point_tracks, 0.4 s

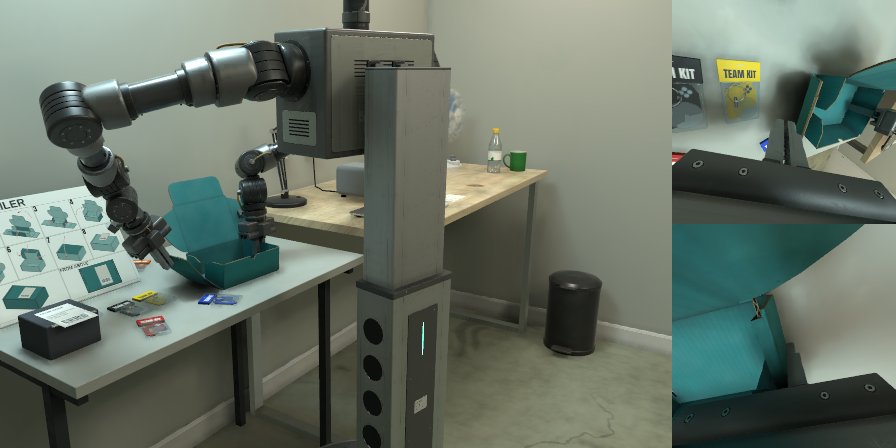R -229 106 1809, 8 98 20, 62 -20 76, 9. L -434 101 1534, 33 72 61, 52 -68 52, 4. Base. Camera 568, 0 -97 -25
0: (255.1, 219.1, 1.785)
1: (255.6, 259.1, 1.798)
2: (262.5, 256.8, 1.820)
10: (140.9, 229.0, 1.461)
11: (168.6, 259.1, 1.540)
12: (162.4, 265.7, 1.528)
base: (0.000, 0.000, 0.000)

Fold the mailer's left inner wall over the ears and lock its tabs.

0: (255.0, 220.6, 1.786)
1: (255.9, 260.6, 1.799)
2: (262.4, 258.4, 1.820)
10: (150.1, 228.0, 1.482)
11: (179.3, 254.5, 1.566)
12: (174.6, 260.4, 1.557)
